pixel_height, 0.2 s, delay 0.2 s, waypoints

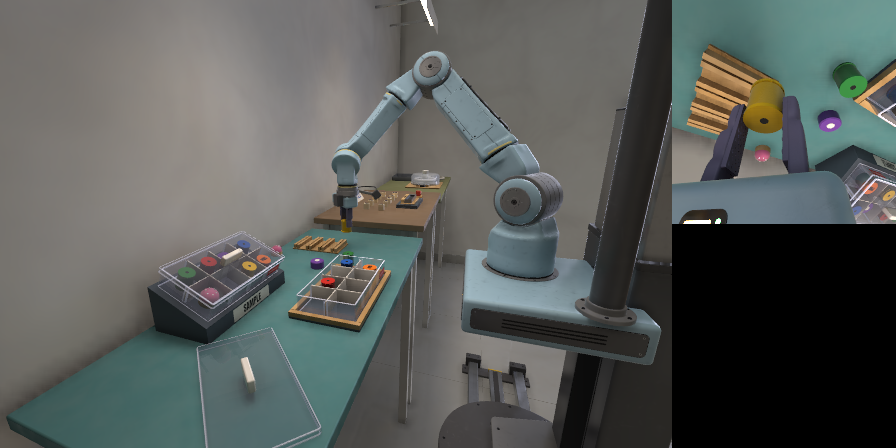R 32 272 994, 0 100 0, 40 0 -92, 32. Camera 375, -1 27 96, 100 3 0

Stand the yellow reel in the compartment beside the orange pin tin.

R352231104500500500495
